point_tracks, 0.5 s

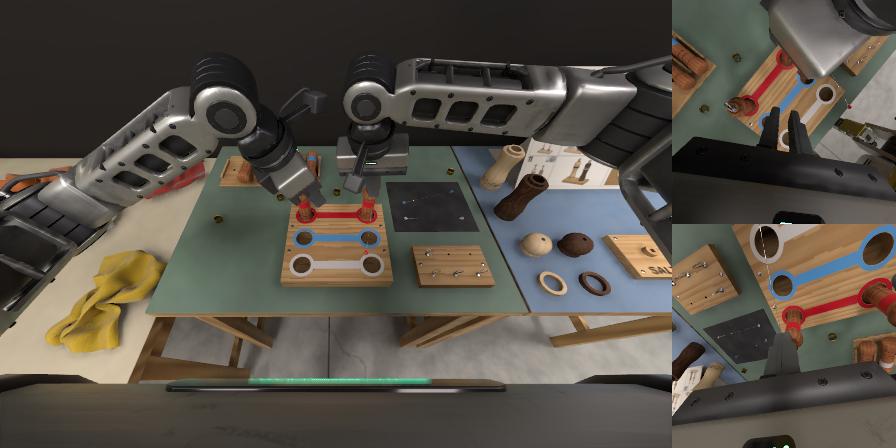R 76 -69 453, 17 45 88, -98 -2 21, 0. L -37 -51 407, 36 37 86, 47 72 -51, 14. Base. Head 0 55. Camera 486, 0 -57 -82
0: (370.5, 144.1, 0.348)
1: (377.6, 189.1, 0.451)
2: (367.6, 189.1, 0.455)
10: (276.2, 152.7, 0.304)
11: (318.8, 201.2, 0.398)
12: (311.0, 188.9, 0.415)
base: (0.000, 0.000, 0.000)
head: (0.000, 0.959)

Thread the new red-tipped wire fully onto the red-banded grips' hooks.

0: (353.6, 139.5, 0.361)
1: (368.9, 189.4, 0.453)
2: (362.6, 184.5, 0.464)
10: (276.2, 152.5, 0.304)
11: (318.8, 201.1, 0.398)
12: (311.0, 188.8, 0.415)
